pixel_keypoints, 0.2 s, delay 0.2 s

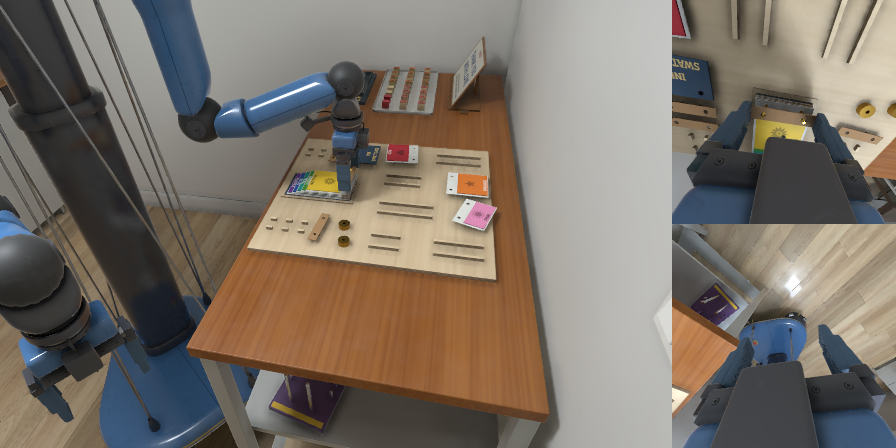R -317 219 599, 5 77 64, -75 45 -48, 94. L 30 -118 1027, 5 76 64, -22 64 -74, 89. Base. Camera 626, -5 -77 -64

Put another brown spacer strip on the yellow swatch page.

R230657500 L510359505507446507516410502 B500500500
